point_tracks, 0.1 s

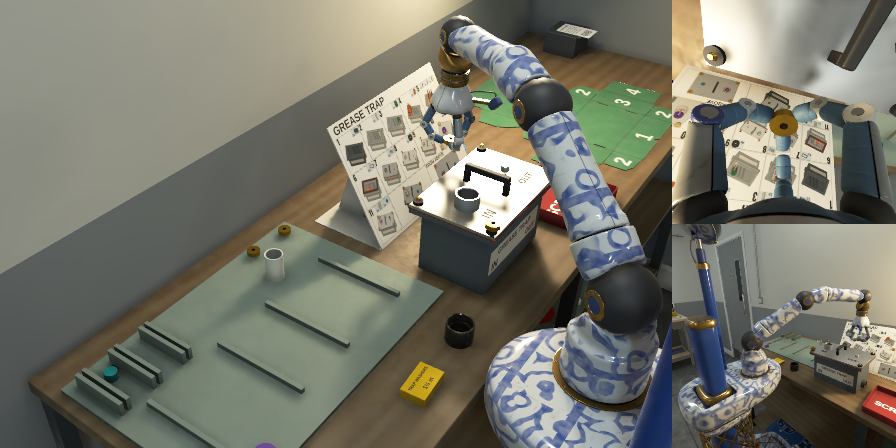R 247 -174 1671, 1 81 58, -78 37 -51, 23, tips 0 -21 131, 18 8 131, -16 8 131. Base. Camera 1057, -1 -81 -59
0: (452.4, 93.7, 1.601)
1: (454.8, 140.5, 1.682)
2: (441.0, 146.8, 1.660)
3: (0.000, -0.021, 0.131)
4: (0.018, 0.008, 0.131)
5: (-0.016, 0.008, 0.131)
base: (0.000, 0.000, 0.000)

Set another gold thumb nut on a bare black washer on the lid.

0: (452.0, 93.6, 1.599)
1: (452.1, 141.5, 1.677)
2: (443.1, 145.6, 1.663)
3: (0.000, -0.018, 0.129)
4: (0.011, 0.004, 0.127)
5: (-0.010, 0.005, 0.128)
base: (0.000, -0.015, 0.000)
